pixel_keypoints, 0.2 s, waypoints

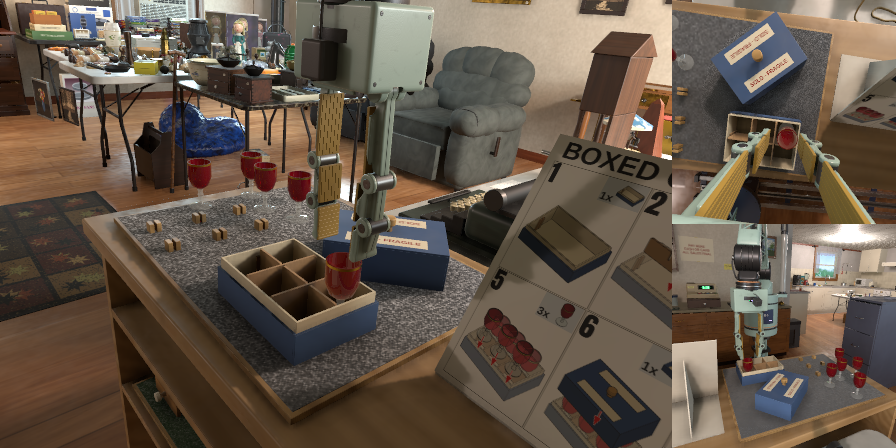R 10 4 563, -7 91 40, 63 35 -69, 56. Base. Camera 1169, 7 -91 -40

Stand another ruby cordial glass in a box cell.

R507326572482457562519486568 B500500500
